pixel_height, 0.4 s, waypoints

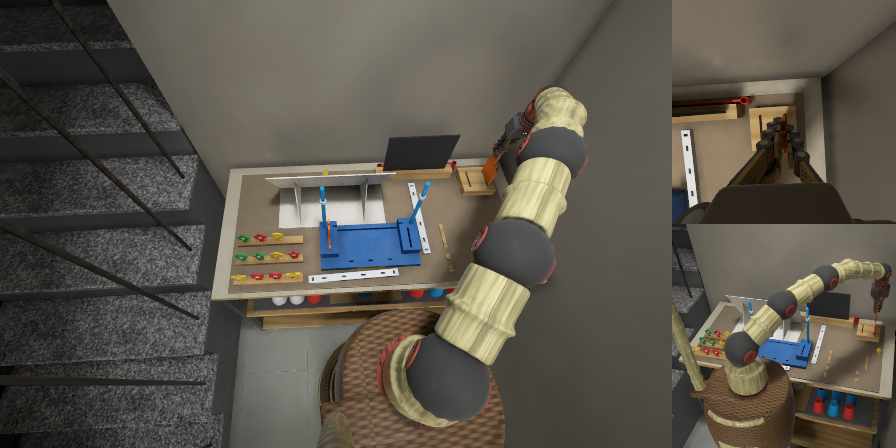R 609 845 771, 0 98 21, 100 -1 3, 5. Base. Camera 1036, 0 88 48, 100 0 0

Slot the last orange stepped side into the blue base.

R500154228499500501495 B500500500
